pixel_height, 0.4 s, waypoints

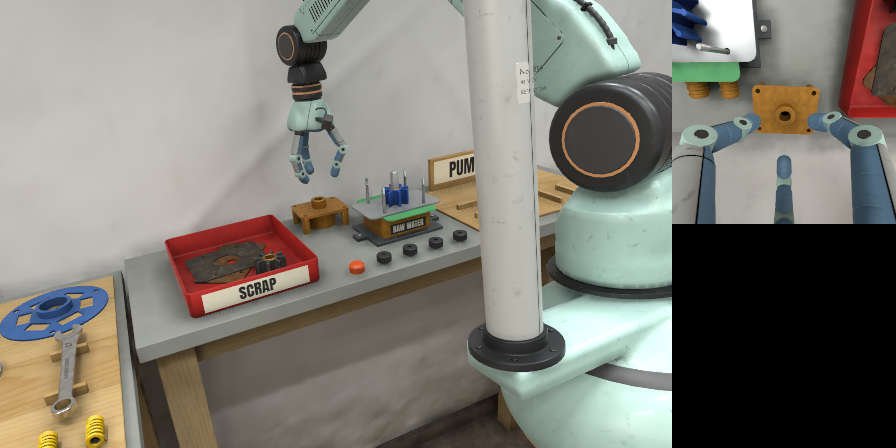R -68 297 1015, 1 100 -1, -99 1 10, 58, tips 0 -37 147, 32 19 146, -32 19 146. Base. Camera 408, -3 38 92, 100 9 0

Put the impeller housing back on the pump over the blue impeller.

R316178094500501501501t500500500i500500500m500500500 B500500500
